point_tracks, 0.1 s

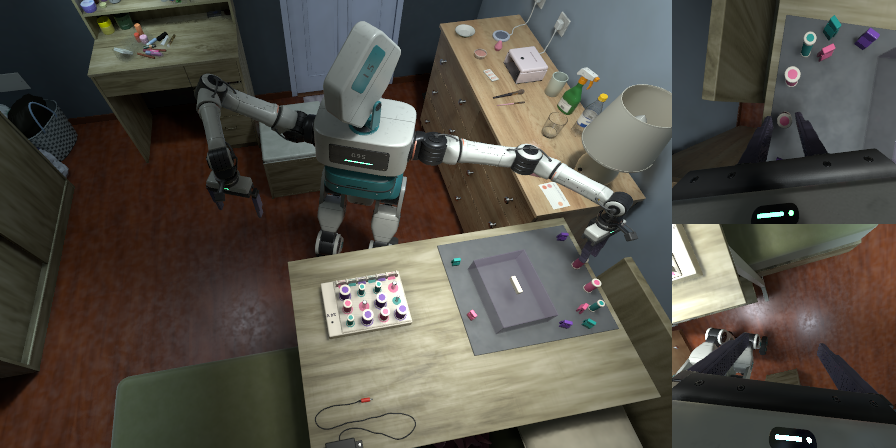R -322 -50 1333, 1 50 86, -98 -19 12, 128. L 896 113 1405, 12 67 73, -89 40 -23, 43. Base. Camera 1375, -1 -50 -86
0: (231.0, 187.4, 1.230)
1: (260.3, 212.2, 1.325)
2: (218.6, 204.2, 1.342)
10: (600.4, 232.6, 1.318)
11: (581.1, 258.4, 1.398)
12: (594.2, 251.1, 1.413)
base: (0.000, 0.000, 0.000)

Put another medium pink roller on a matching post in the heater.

10: (599.6, 233.3, 1.321)
11: (580.4, 259.0, 1.402)
12: (593.5, 251.7, 1.416)
